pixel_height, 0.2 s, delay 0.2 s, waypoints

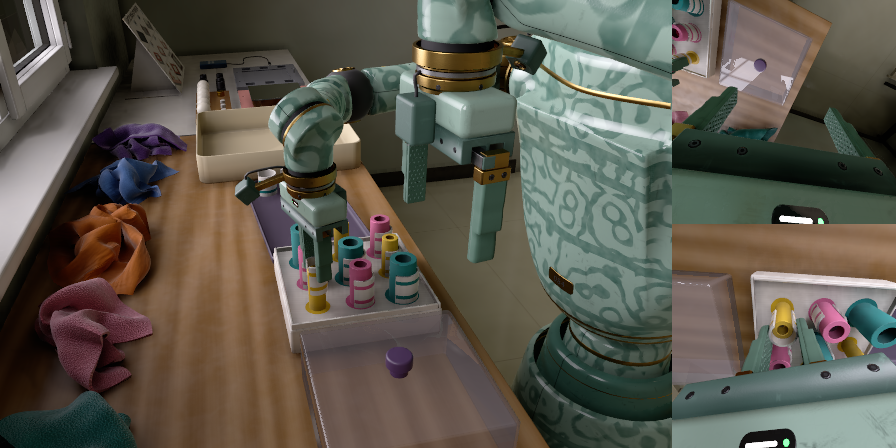R -37 439 699, 3 100 1, -48 0 88, 31. L 93 243 469, 0 100 0, 34 0 -94, 110. Base. Camera 552, -1 47 88, 100 2 0

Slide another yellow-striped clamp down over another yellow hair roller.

R317283083500500501495 L444214309 B500501500
